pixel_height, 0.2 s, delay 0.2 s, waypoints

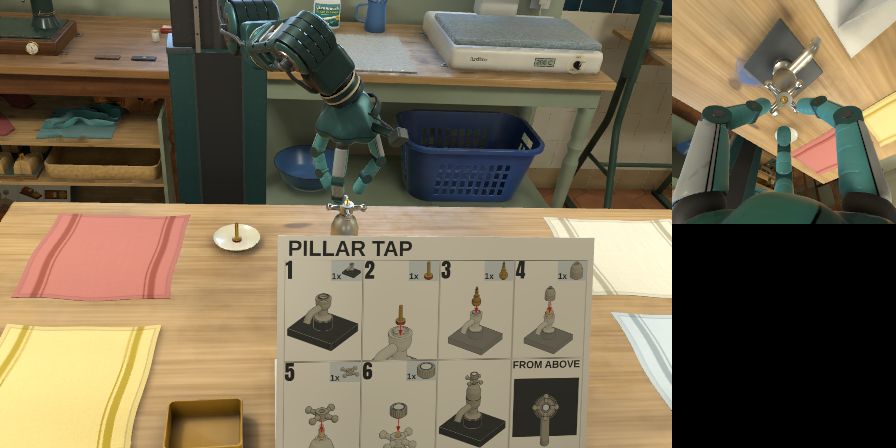R 44 493 848, 0 100 0, -94 0 -33, 37, tips 0 -27 153, 23 13 152, -23 13 152. Base. Camera 716, 4 55 83, 100 -7 0

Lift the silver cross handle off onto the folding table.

R340199200500501500499t500500500i500500500m501499500 B500500500
